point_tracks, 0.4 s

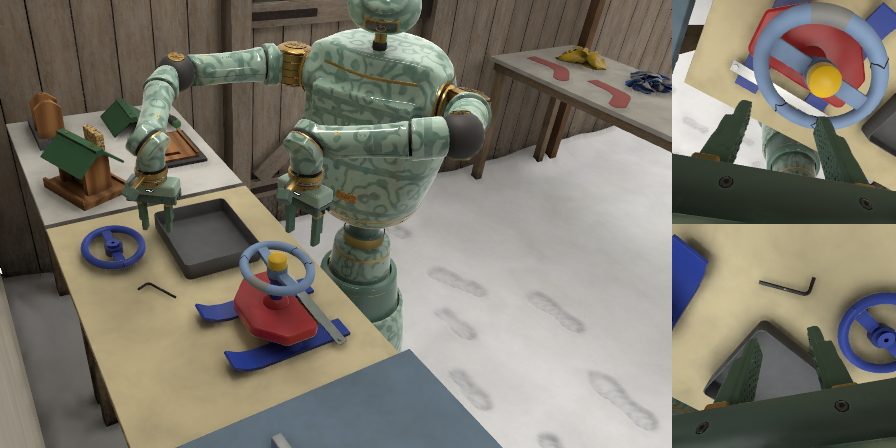R -413 2 1386, -7 83 56, -100 -10 2, 44. L -70 19 1260, -8 83 55, -77 -40 49, 60. Base. Camera 1788, 8 -83 -55
0: (151.3, 178.9, 1.320)
1: (170.2, 225.3, 1.386)
2: (142.9, 222.7, 1.387)
10: (304.3, 182.5, 1.194)
11: (287.7, 224.4, 1.280)
12: (315.9, 239.8, 1.241)
base: (0.000, 0.000, 0.000)

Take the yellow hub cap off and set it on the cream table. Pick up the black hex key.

0: (153.6, 203.1, 1.355)
1: (171.8, 242.1, 1.438)
2: (145.5, 249.8, 1.406)
10: (280.8, 184.8, 1.213)
11: (265.9, 225.5, 1.299)
12: (292.3, 241.4, 1.259)
